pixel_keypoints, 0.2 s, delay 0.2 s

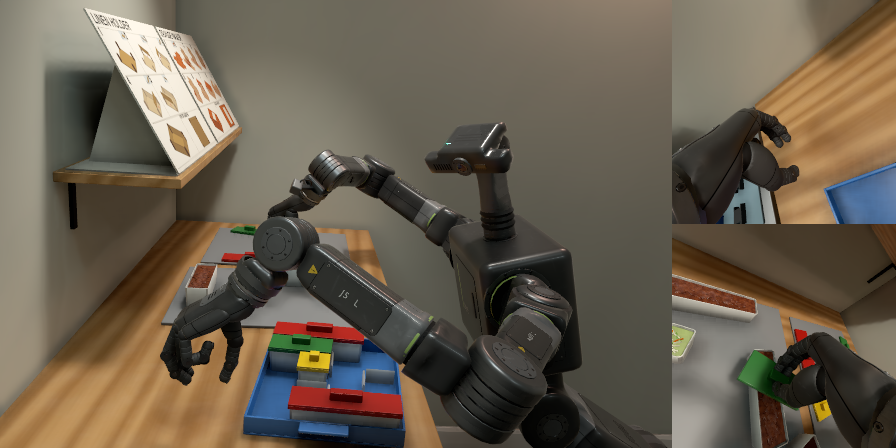R -126 53 1393, -6 96 26, -87 -18 47, 11, tips 15 34 124, 24 59 126, 7 60 125, -10 43 56, -22 42 51. L -179 204 809, -6 96 26, 100 5 5, 35, tips 15 -22 125, 24 -72 125, 6 -72 125, -10 -40 66, -21 -39 59. Base. Camera 1365, 7 -97 -25

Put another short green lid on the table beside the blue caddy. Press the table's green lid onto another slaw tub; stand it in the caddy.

R435473421438554425429551420t503521492i498490496m499491496r500500500l500500501 L370598500389721500352719500t500500500i500500500m500500500r500500500l500500500 B500500500
